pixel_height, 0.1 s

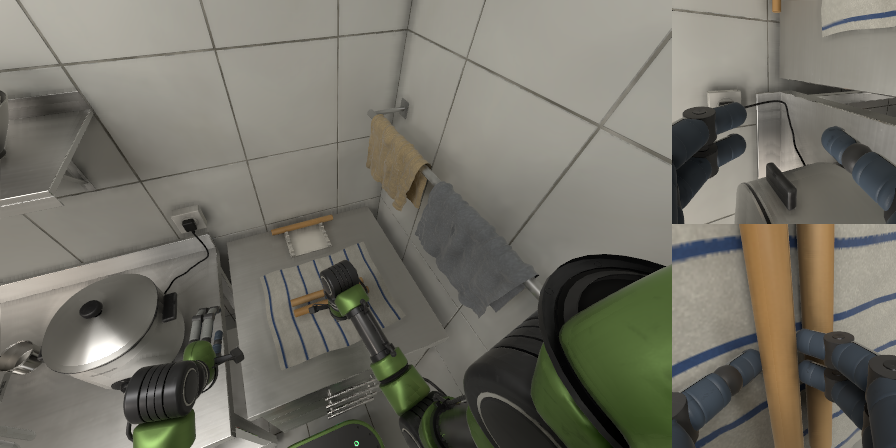R -11 808 399, -18 85 50, -29 -53 80, 20, tips 0 -22 145, 12 15 147, -12 15 146. L -281 628 250, -15 46 88, 8 89 -45, 49, tips 0 34 145, 12 -33 147, -12 -33 147. Base. Head -20 48. Camera 1111, 0 74 67, 100 0 0

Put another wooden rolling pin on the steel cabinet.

R331299304500500500503t500498500i500503500m500502500 L214324483500500500501t500500500i500500500m500500500 B500500500
